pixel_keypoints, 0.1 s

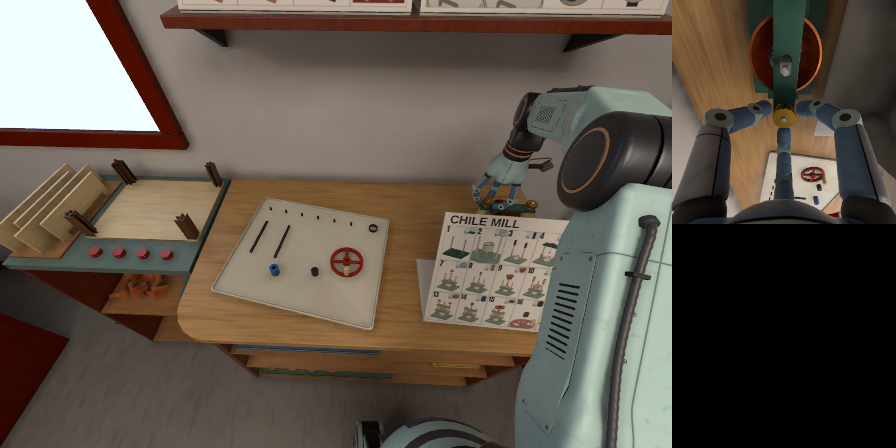R 429 -69 740, 4 64 77, -53 66 -52, 33, tips 0 -24 147, 21 12 146, -21 12 147. Base. Camera 701, 0 -63 -77

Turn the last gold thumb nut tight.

R671410500652455497649468504t500505500i496498500m505497500 B500500500
